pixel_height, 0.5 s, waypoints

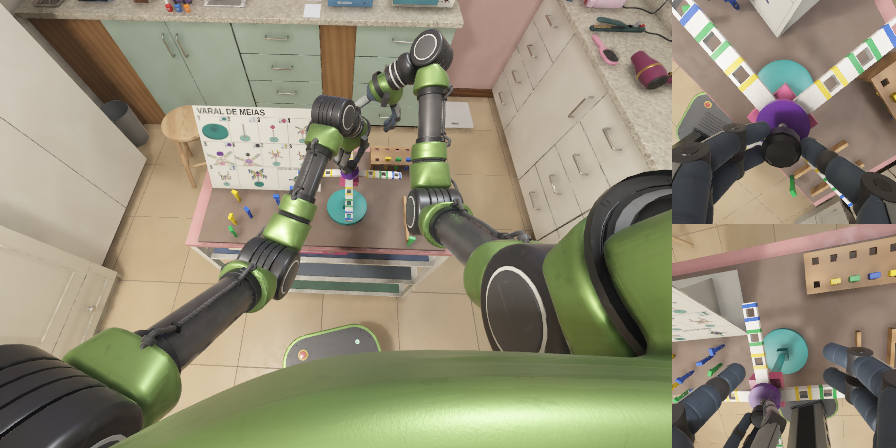R 107 597 617, -14 99 6, 99 15 -8, 65, tips 0 -42 145, 12 41 147, -12 41 147. L 45 656 516, -1 100 0, 73 1 69, 25, tips 0 21 145, 12 -20 146, -12 -21 147. Base. Camera 934, 0 90 44, 100 0 0

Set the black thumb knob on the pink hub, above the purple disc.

R372121338500500500501t500499500i500501500m500501500 L349163268500501500485t500491497i500507498m500509497 B500500500
